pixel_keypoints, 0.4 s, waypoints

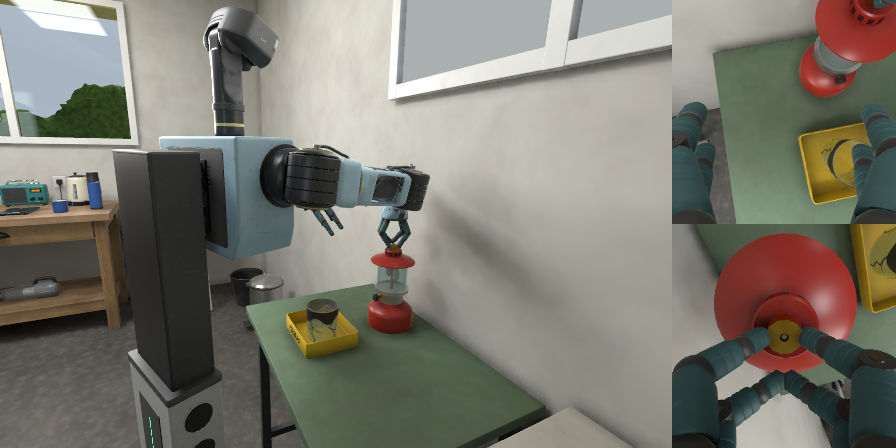R 189 62 1132, -2 97 22, -100 0 -10, 19, tips 19 -17 130, 19 18 130, -19 5 125, -19 -5 125. L -17 2 1175, 51 80 32, 23 22 -95, 112, tips 18 66 131, 19 -66 131, -19 -67 131, -19 66 131. Base. Camera 600, 2 -97 -23

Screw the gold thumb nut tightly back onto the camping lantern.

R560475499562528494555527504t500523489i499465479m500481488r500519488 L476457500t500500500i500500500m500500500r500500500 B500500500
